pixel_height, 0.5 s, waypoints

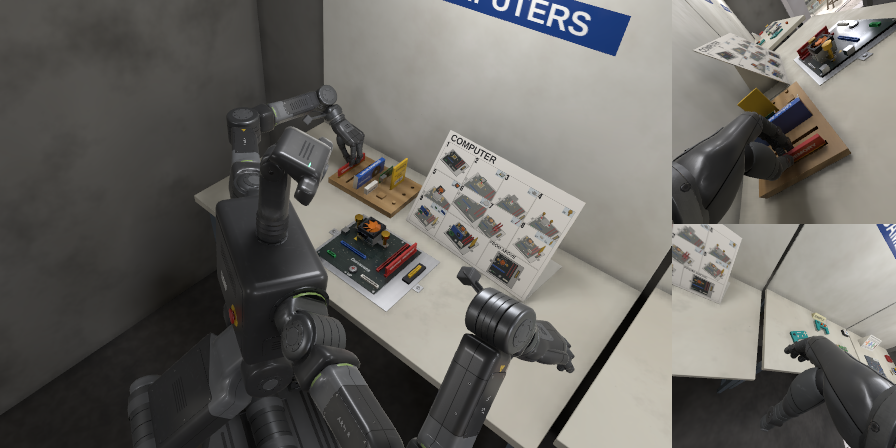R 315 775 474, 0 100 0, 93 0 37, 96, tips 15 -12 123, 21 106 124, 4 106 125, -13 107 122, -28 104 102. L 56 1057 1405, 11 99 -10, -74 15 66, 0, tips 15 -39 124, 24 -54 125, 6 -54 125, -10 -40 58, -21 -40 52. Base. Camera 1110, 0 69 72, 100 -1 0

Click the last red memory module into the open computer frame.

R521364335500500500500 L350153084500500500500t508454469i494524486m499523484r500499499l500499499
